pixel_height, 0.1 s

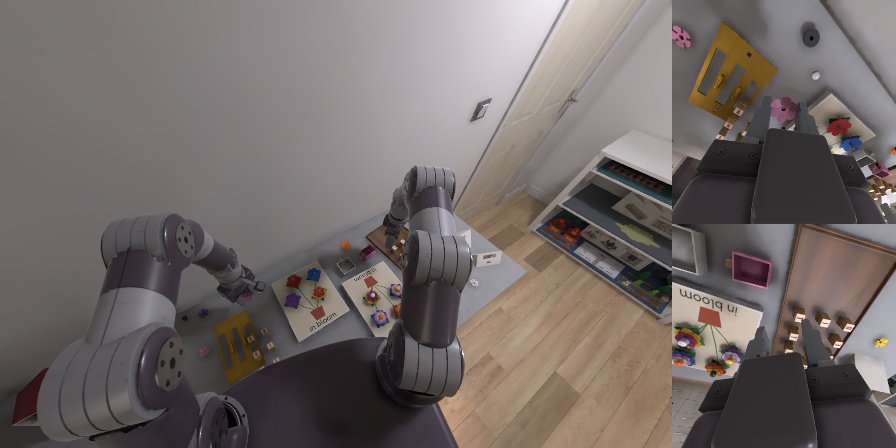R 219 753 555, 0 100 0, 48 0 88, 49. L -290 752 326, 0 100 1, 49 -1 87, 36. Base. Head -17 50. Camera 866, 0 76 65, 100 0 0

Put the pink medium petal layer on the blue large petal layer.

R391239111500500500500 L246295114500500500499 B513452500 E500500
